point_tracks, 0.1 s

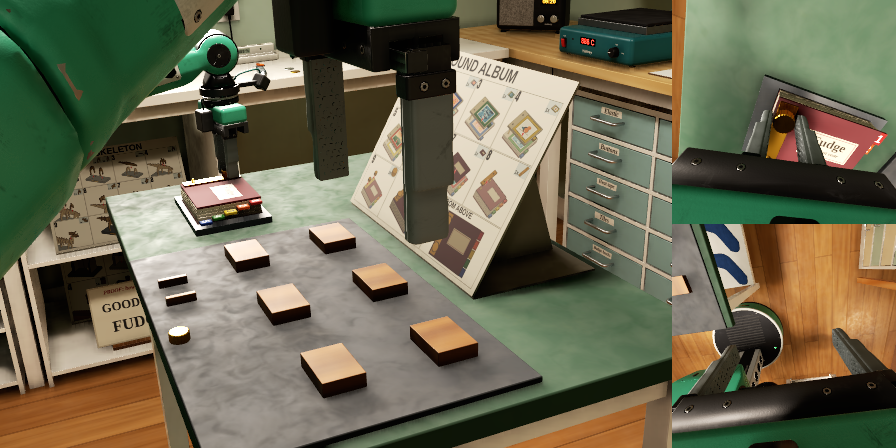R 21 -22 441, 6 93 36, 40 31 -86, 110. L -195 -100 1432, 6 93 36, 52 28 -81, 27. Camera 474, -6 -93 -36
0: (360.7, -43.1, 0.398)
1: (326.8, 155.7, 0.497)
2: (430.1, 218.9, 0.385)
10: (220.0, 102.1, 1.388)
11: (232.7, 170.5, 1.413)
12: (221.9, 164.6, 1.451)

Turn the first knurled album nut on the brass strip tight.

0: (360.6, -43.2, 0.397)
1: (326.7, 155.6, 0.497)
2: (430.0, 219.0, 0.385)
10: (220.5, 102.2, 1.389)
11: (237.1, 170.2, 1.413)
12: (218.6, 165.0, 1.450)
